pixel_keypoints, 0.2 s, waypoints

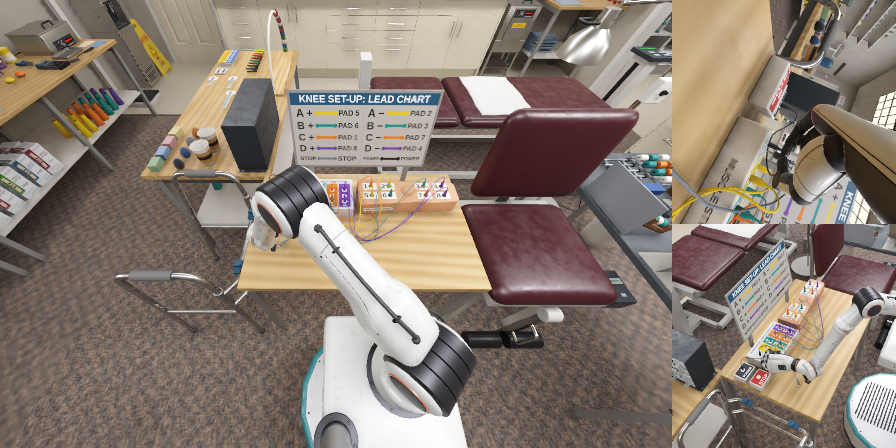R -181 -127 1017, 62 -43 65, -76 -51 40, 0, tips 25 54 155, 26 80 157, 9 65 87, -15 62 78, -32 60 71. Base. Head 0 54. Camera 858, 0 -58 -81

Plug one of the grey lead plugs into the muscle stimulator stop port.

R434470500t501509495i502491495m500500500r500500500l501500501
